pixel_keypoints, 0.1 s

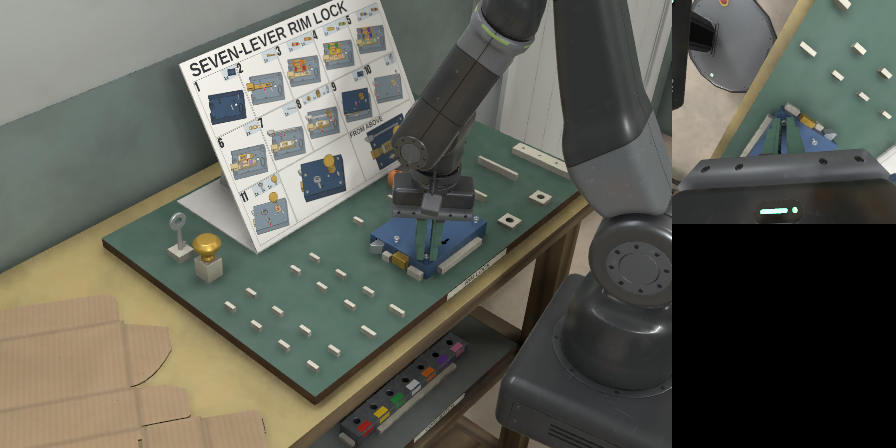R 133 38 1289, -2 79 61, -100 -6 4, 7. Base. Camera 1694, 2 -79 -61

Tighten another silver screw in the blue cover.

R595438500595541497583535503 B500500500
